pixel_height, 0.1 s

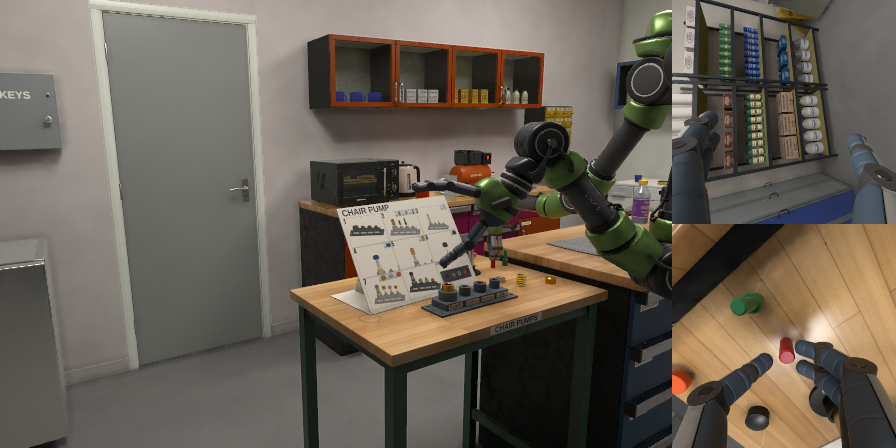R 602 487 1839, 0 100 -1, -1 -1 -100, 23, tips 0 -20 145, 12 19 147, -12 19 147. L 175 169 870, -94 34 0, 34 94 0, 126, tips 0 75 145, 12 -74 147, -12 -74 147. Base. Camera 537, 0 19 98, 100 2 0

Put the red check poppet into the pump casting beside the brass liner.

R492256042501501499491t500505500i500494500m500494500 L433223368500500500500
